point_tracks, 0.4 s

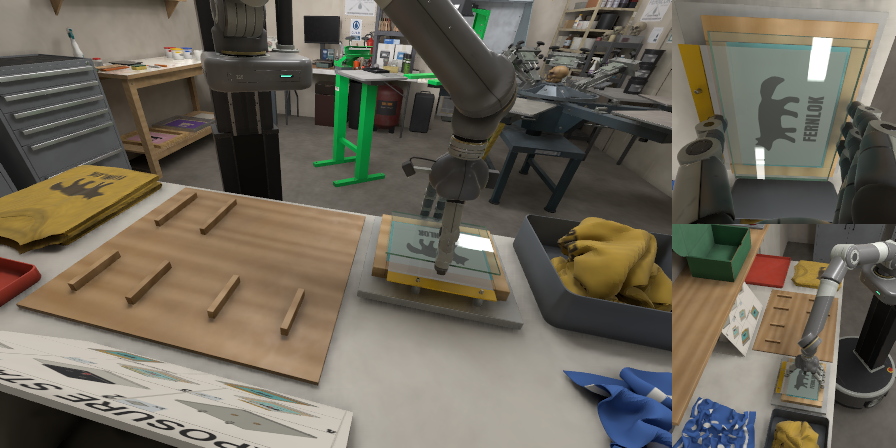R 216 23 620, -5 83 55, 24 -53 81, 152, tips 0 -90 177, 30 90 178, 0 90 178, -30 91 178. Base. Camera 435, 4 -83 -56
0: (455.2, 181.6, 0.554)
1: (441.7, 260.4, 0.550)
2: (437.7, 213.2, 0.690)
3: (0.000, -0.090, 0.177)
4: (0.030, 0.090, 0.178)
5: (0.000, 0.090, 0.178)
6: (-0.030, 0.091, 0.178)
base: (0.000, 0.000, 0.000)

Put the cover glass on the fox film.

0: (454.1, 184.5, 0.558)
1: (440.3, 260.9, 0.559)
2: (437.0, 216.6, 0.690)
3: (0.000, -0.075, 0.182)
4: (0.030, 0.082, 0.180)
5: (0.000, 0.076, 0.183)
6: (-0.030, 0.086, 0.180)
